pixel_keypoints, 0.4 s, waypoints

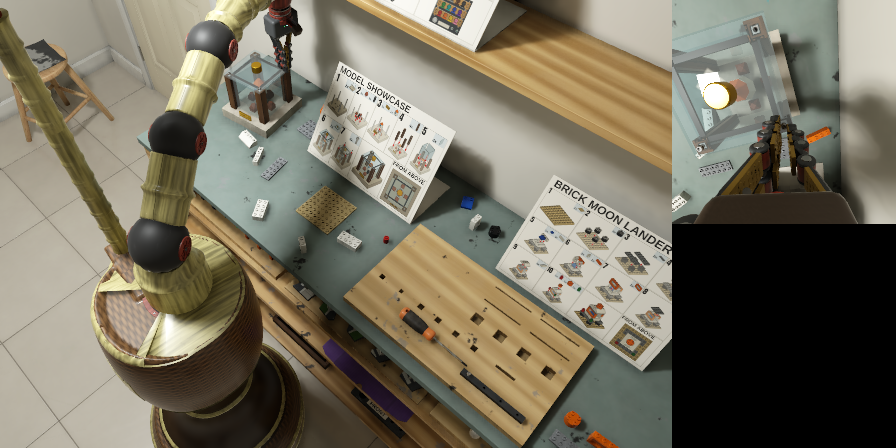R -158 -502 1737, 1 58 81, 75 -54 38, 8. Base. Camera 1298, -1 -59 -81

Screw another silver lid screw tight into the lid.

R443212501444261504450262497 B500500500
